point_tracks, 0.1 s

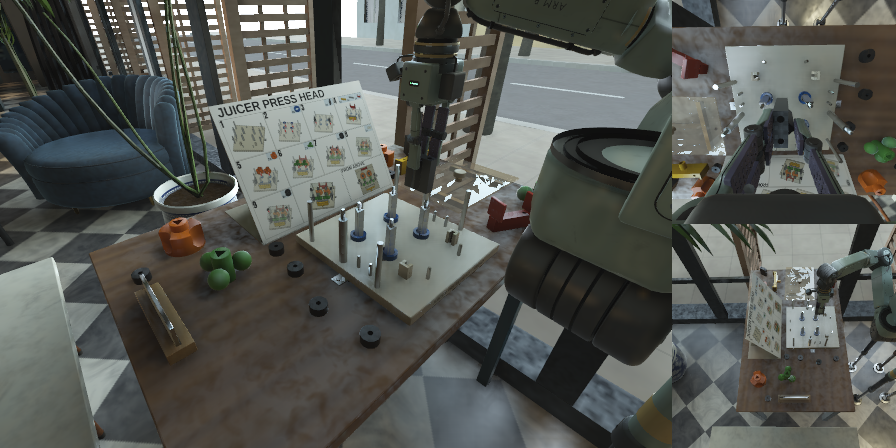R 147 -118 567, 1 84 54, -77 35 -54, 25. Base. Camera 422, -1 -84 -54
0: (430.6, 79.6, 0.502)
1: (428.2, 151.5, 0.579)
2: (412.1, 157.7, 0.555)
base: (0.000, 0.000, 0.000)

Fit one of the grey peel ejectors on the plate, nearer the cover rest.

0: (446.1, 82.2, 0.536)
1: (440.5, 150.2, 0.611)
2: (429.0, 154.9, 0.591)
